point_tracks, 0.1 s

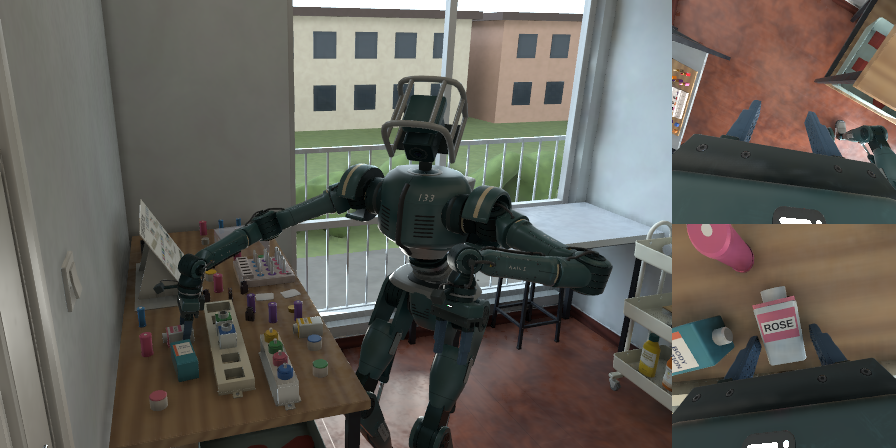R -444 319 1624, -17 95 25, -37 -30 88, 68. L 249 282 1209, -13 99 9, -54 -15 83, 62. Base. Camera 853, 1 -95 -32
0: (188.0, 294.0, 1.594)
1: (185.7, 338.9, 1.585)
2: (181.8, 324.7, 1.663)
10: (457.4, 298.5, 1.198)
11: (436.0, 345.8, 1.243)
12: (462.8, 358.7, 1.175)
base: (0.000, 0.000, 0.000)

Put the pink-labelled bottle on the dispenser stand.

0: (188.2, 295.2, 1.596)
1: (185.7, 340.0, 1.587)
2: (181.9, 325.9, 1.664)
